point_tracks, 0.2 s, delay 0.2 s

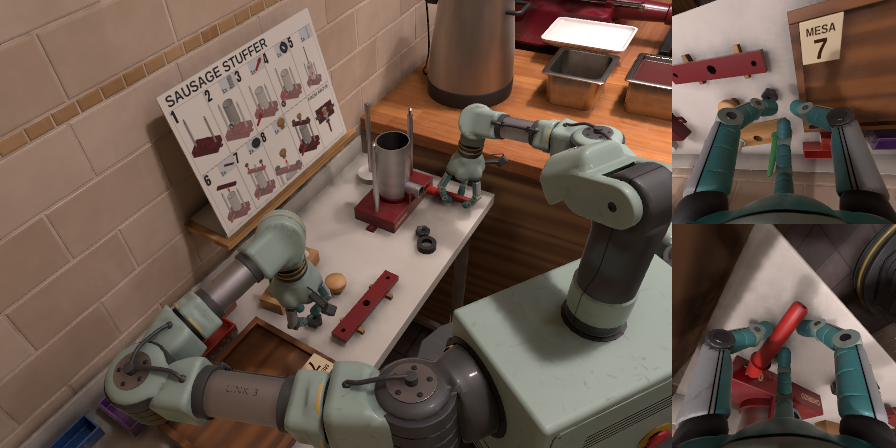R 322 -69 1362, 0 70 71, -42 65 -64, 32, tips 0 -23 147, 22 13 147, -21 13 147. L -59 170 1004, 12 62 77, -27 77 -58, 17, tips 0 17 146, 14 -9 146, -14 -8 146. Base. Camera 921, -10 -73 -68
0: (466.2, 160.5, 1.277)
1: (460.5, 190.6, 1.379)
2: (455.2, 202.9, 1.345)
3: (0.000, -0.023, 0.147)
4: (0.022, 0.013, 0.147)
5: (-0.021, 0.013, 0.147)
10: (293.0, 277.5, 0.911)
11: (301.4, 319.6, 0.993)
12: (307.2, 303.0, 1.015)
13: (0.000, 0.017, 0.146)
14: (0.014, -0.009, 0.146)
15: (-0.014, -0.008, 0.146)
base: (0.000, 0.000, 0.000)

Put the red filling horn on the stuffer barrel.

0: (466.2, 160.2, 1.276)
1: (459.3, 192.9, 1.371)
2: (456.3, 199.9, 1.352)
3: (0.000, -0.013, 0.144)
4: (0.011, 0.006, 0.142)
5: (-0.011, 0.006, 0.142)
10: (292.9, 277.6, 0.911)
11: (301.4, 319.5, 0.994)
12: (307.1, 303.0, 1.015)
13: (0.000, 0.016, 0.147)
14: (0.014, -0.008, 0.146)
15: (-0.014, -0.008, 0.147)
